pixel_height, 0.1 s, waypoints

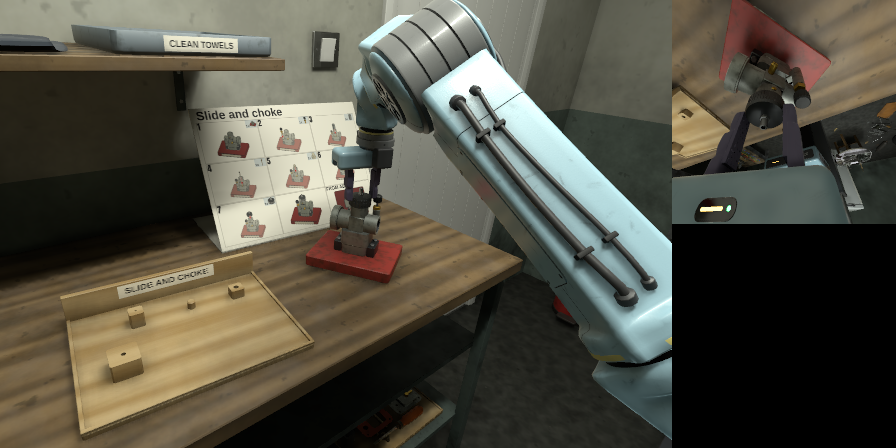R 83 270 746, 1 100 1, 92 -1 38, 40. Base. Camera 420, 2 42 91, 100 -6 0

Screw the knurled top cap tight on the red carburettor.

R370191150500511500461 B500500500
